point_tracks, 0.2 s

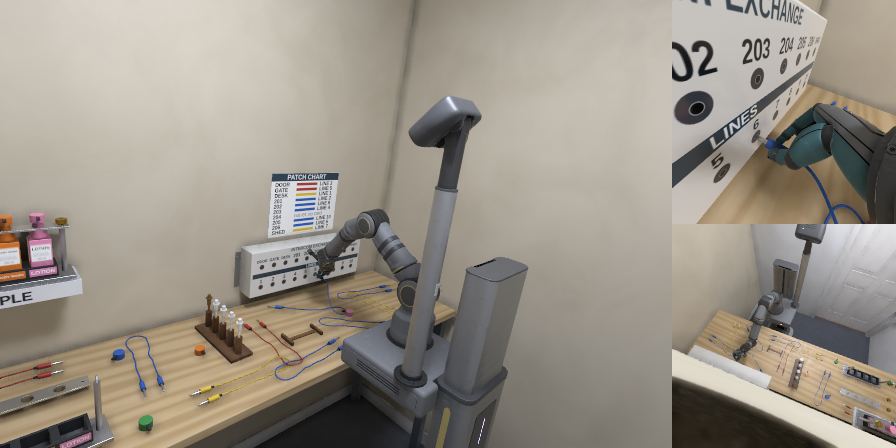R -68 229 1686, -50 65 57, 67 -12 73, 3, tips 14 28 104, 13 50 106, 6 38 54. Base. Camera 777, 11 -96 -26
0: (333.1, 258.8, 1.617)
1: (317.6, 275.7, 1.677)
2: (321.3, 274.5, 1.694)
3: (0.014, 0.028, 0.104)
4: (0.013, 0.050, 0.106)
5: (0.006, 0.038, 0.054)
base: (0.000, 0.000, 0.000)

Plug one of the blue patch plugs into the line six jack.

0: (332.2, 258.2, 1.620)
1: (317.0, 275.0, 1.681)
2: (320.3, 274.0, 1.696)
3: (0.015, 0.037, 0.102)
4: (0.015, 0.040, 0.102)
5: (0.006, 0.037, 0.053)
